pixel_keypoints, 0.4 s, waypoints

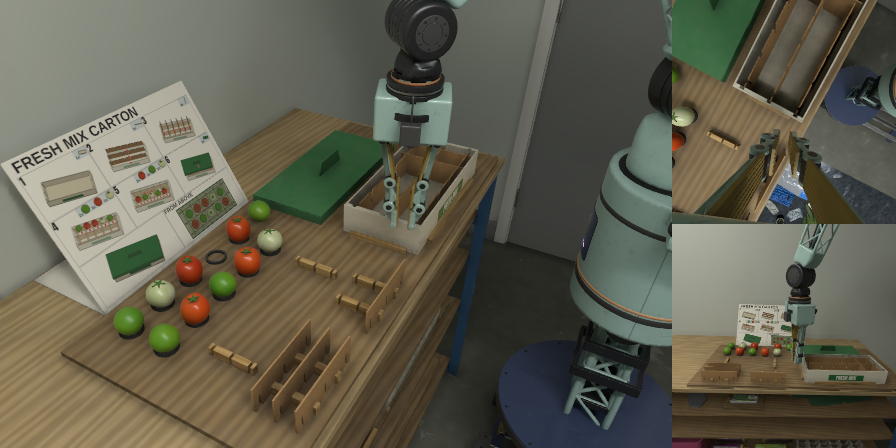R 123 -19 1005, 0 81 59, 99 9 -13, 18. Base. Camera 695, 1 -82 -58

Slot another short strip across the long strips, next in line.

R561454415546538426566548414 B500500500
